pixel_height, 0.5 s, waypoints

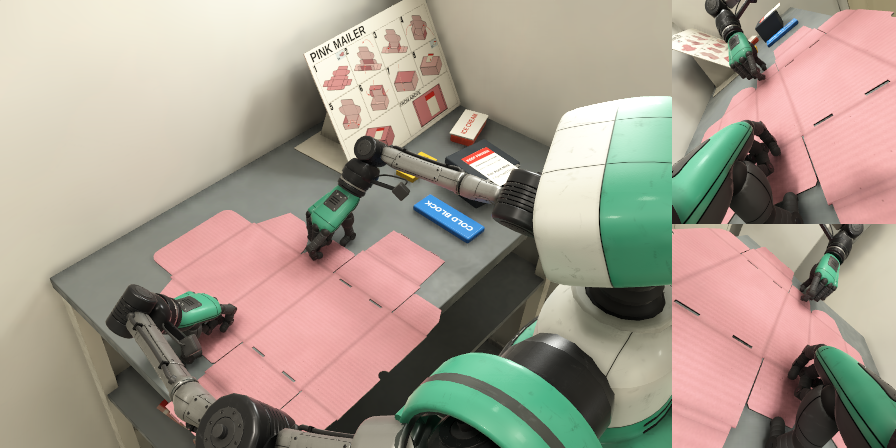R -9 983 999, -7 100 -5, -75 -8 -66, 32, tips 15 14 107, 16 77 107, 6 44 74, -10 40 66, -22 39 60. L -216 983 773, 6 100 7, -61 9 -78, 31, tips 16 -14 107, 16 -77 108, 6 -43 75, -10 -40 66, -22 -39 60. Base. Camera 983, 0 67 74, 100 0 0

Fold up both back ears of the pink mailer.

R328250009499500500484t501506498i500500500m500500500r500500500l500500499 L213337010500500499485t500494499i500500500m501500500r499500500l500500500 B500500500
